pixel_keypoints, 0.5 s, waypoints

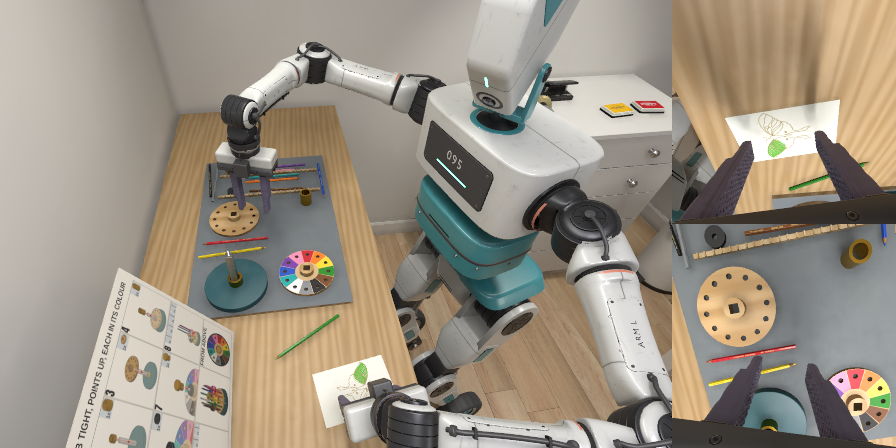R -205 -47 976, -3 70 71, 98 15 -10, 54. L 55 326 731, -16 26 95, -96 18 -21, 76. Base. Camera 1640, 2 -70 -71

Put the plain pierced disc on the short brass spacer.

R391421604385471592412472599 L545773500504766500551745500 B500500500
